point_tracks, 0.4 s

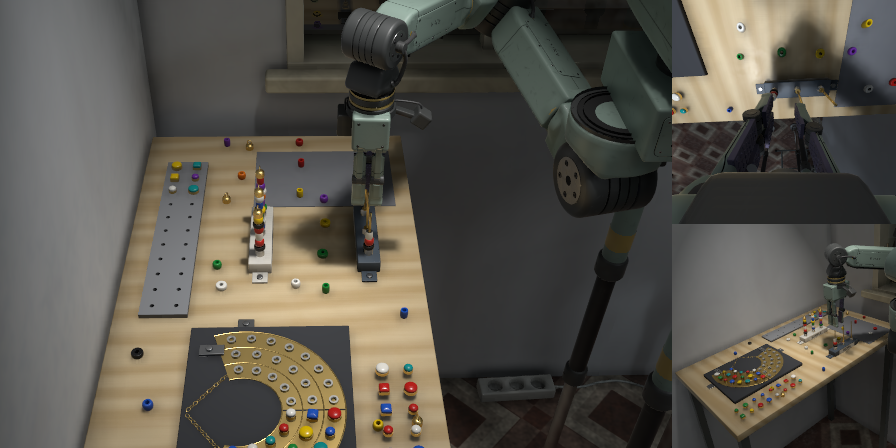R 46 -57 1284, -2 76 65, 2 -65 76, 28. Camera 1731, 2 -76 -65
0: (369.5, 118.2, 1.206)
1: (366.0, 195.1, 1.266)
2: (365.9, 175.7, 1.302)

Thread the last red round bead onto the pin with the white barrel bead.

0: (339.9, 87.9, 1.275)
1: (336.7, 162.0, 1.336)
2: (340.0, 144.4, 1.372)
